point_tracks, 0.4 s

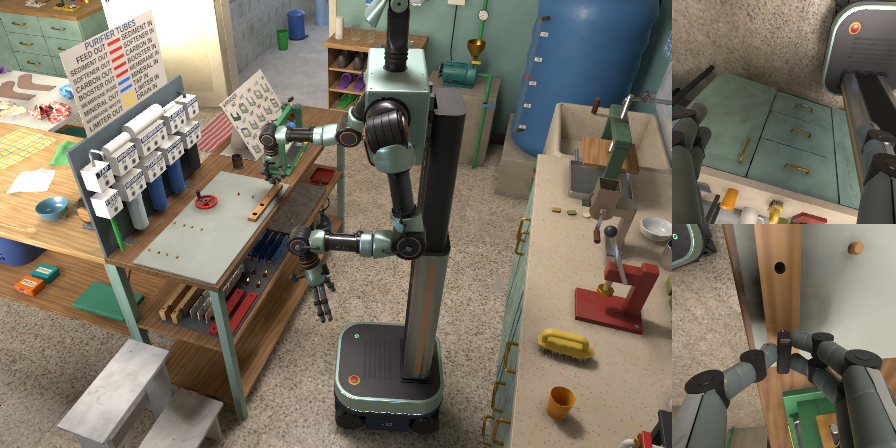R -256 -185 2208, 0 68 73, -94 -24 23, 7, tips 0 -12 145, 12 12 146, -12 10 146. L -21 245 1650, 36 84 42, 13 -48 87, 126, tips 0 75 145, 12 -74 147, -12 -74 147. Base. Camera 1293, -1 -78 -62
0: (271.2, 156.7, 2.120)
1: (276.8, 179.6, 2.205)
2: (271.0, 178.2, 2.211)
3: (0.000, -0.012, 0.145)
4: (0.012, 0.012, 0.146)
5: (-0.012, 0.010, 0.146)
10: (313.9, 270.5, 1.600)
11: (331.4, 287.4, 1.713)
12: (324.8, 316.1, 1.586)
13: (0.000, 0.075, 0.145)
14: (0.012, -0.074, 0.147)
15: (-0.012, -0.074, 0.147)
base: (0.000, 0.000, 0.000)

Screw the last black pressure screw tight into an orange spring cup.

0: (271.0, 153.6, 2.112)
1: (275.9, 176.6, 2.197)
2: (271.5, 175.5, 2.202)
3: (0.000, 0.003, 0.138)
4: (0.012, 0.002, 0.141)
5: (-0.012, -0.003, 0.141)
10: (314.0, 270.6, 1.599)
11: (331.5, 287.5, 1.713)
12: (325.0, 316.1, 1.586)
